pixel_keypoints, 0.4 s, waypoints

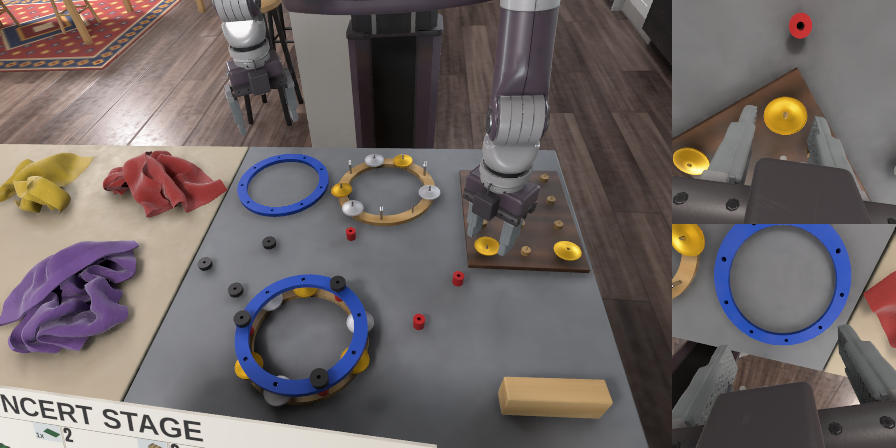R -135 -205 840, 11 69 71, -95 29 -14, 94. L 256 21 706, 11 70 71, -65 -49 58, 49. Base. Camera 592, -10 -70 -71

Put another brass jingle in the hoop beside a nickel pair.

R416256500 L660447522632512518667543519 B500500500
